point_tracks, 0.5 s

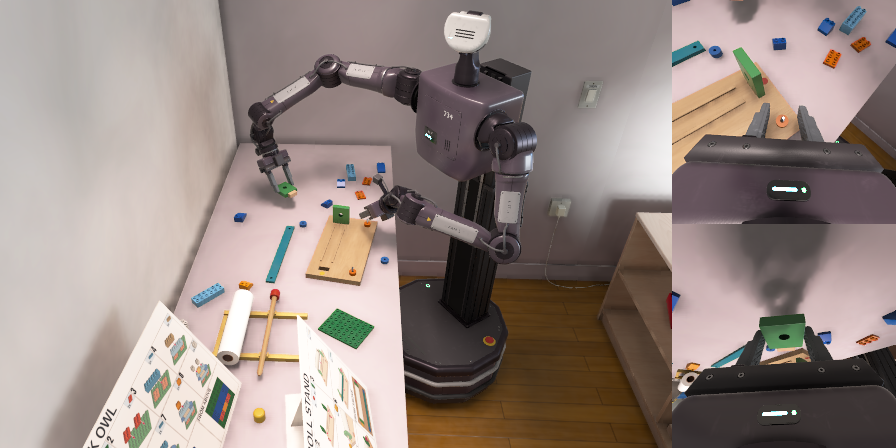R -191 -139 2030, 35 91 22, 73 -41 55, 56. L 109 -39 1888, -45 20 87, 79 -37 49, 40. Base. Camera 1177, -1 -80 -60
0: (270.3, 154.0, 2.004)
1: (274.5, 188.8, 2.010)
2: (290.8, 180.9, 2.051)
10: (385.9, 203.5, 1.783)
11: (373.9, 208.4, 1.902)
12: (360.5, 214.8, 1.873)
base: (0.000, 0.000, 0.000)

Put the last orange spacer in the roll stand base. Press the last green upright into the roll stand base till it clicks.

0: (270.3, 154.0, 2.004)
1: (275.6, 188.2, 2.012)
2: (289.7, 181.3, 2.048)
10: (386.1, 200.7, 1.776)
11: (374.0, 205.8, 1.895)
12: (360.6, 212.2, 1.866)
